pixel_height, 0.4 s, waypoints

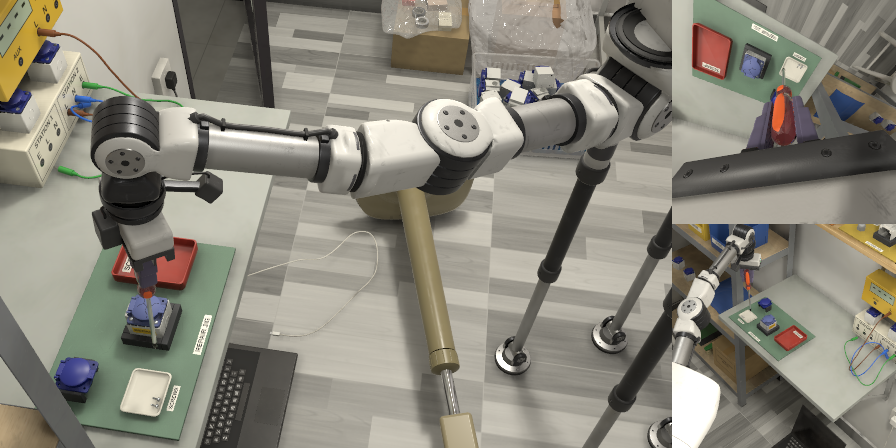R -234 788 542, -11 99 -3, 49 3 -87, 22. Base. Camera 1066, 0 79 61, 100 0 0

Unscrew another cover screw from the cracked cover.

R139248278491587497478 B500500500
